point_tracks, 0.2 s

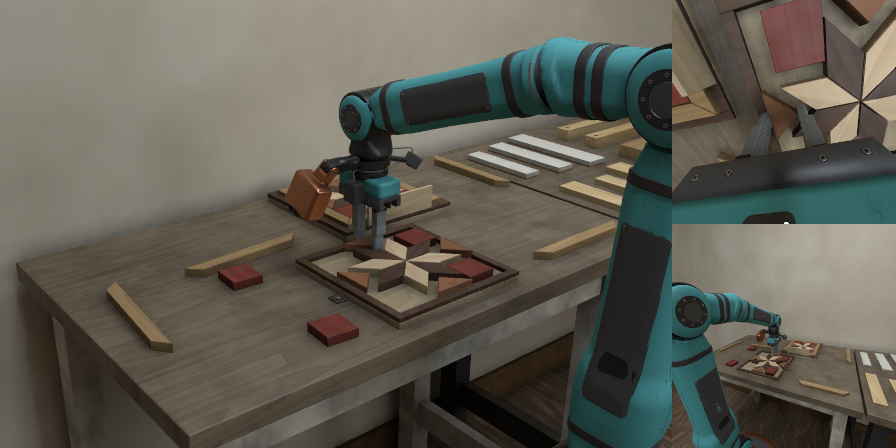R 56 26 1460, 0 92 39, 62 30 -73, 37. Base. Camera 615, 0 -92 -38
0: (368.2, 173.2, 1.414)
1: (356.7, 232.9, 1.481)
2: (377.8, 243.3, 1.439)
base: (0.000, 0.000, 0.000)

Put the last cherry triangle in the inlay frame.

0: (368.2, 172.2, 1.413)
1: (354.0, 230.7, 1.485)
2: (380.6, 243.8, 1.433)
